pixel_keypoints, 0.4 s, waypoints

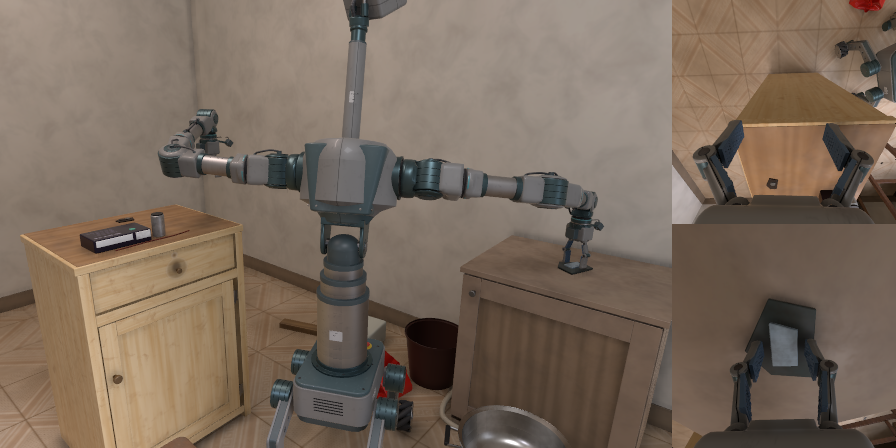R 834 132 1597, -1 96 27, 43 25 -87, 53. L -490 -190 1790, -1 96 28, 71 21 -67, 96. Base. Camera 1234, 1 -96 -28

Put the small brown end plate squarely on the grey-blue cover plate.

R736483496722529496740539496 L353383473362432479350428468 B500500501
